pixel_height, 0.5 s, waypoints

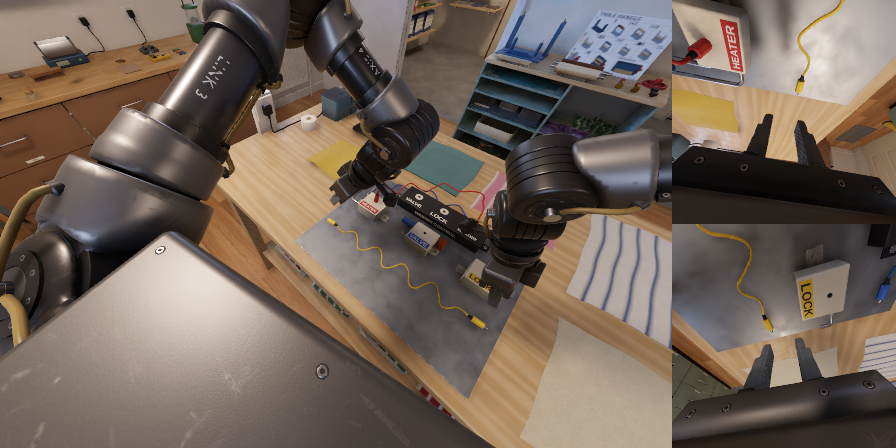R 328 456 167, 25 94 -23, 71 -2 70, 31. L 11 448 432, -36 87 34, -71 -2 -70, 32. Base. Camera 560, 0 80 60, 100 0 0

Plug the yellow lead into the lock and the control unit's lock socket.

R485314057482497485500 L333213057523496520500 B500500500
